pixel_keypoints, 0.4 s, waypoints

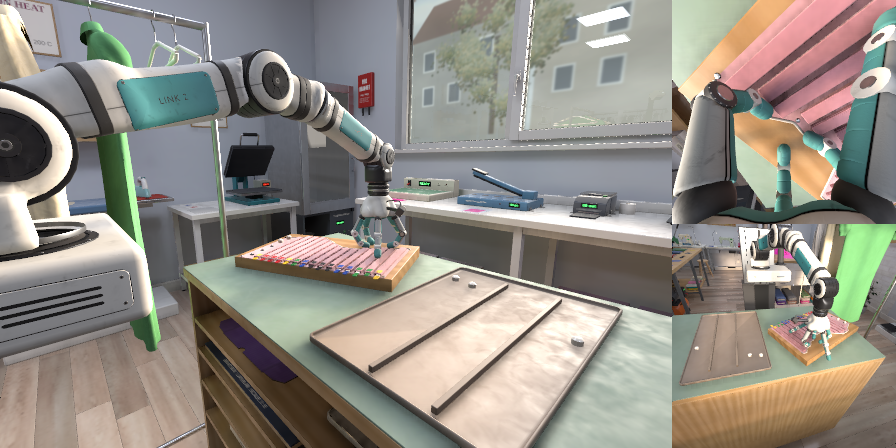R 121 65 943, 3 98 21, -90 -7 44, 50, tips 0 -33 134, 113 -37 129, 18 27 134, -20 28 135, -113 -36 129. Base. Camera 299, -2 -98 -21

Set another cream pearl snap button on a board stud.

R540476474553542468528537478t500497500i500500500m509502503r500500500l500500500 B500500500
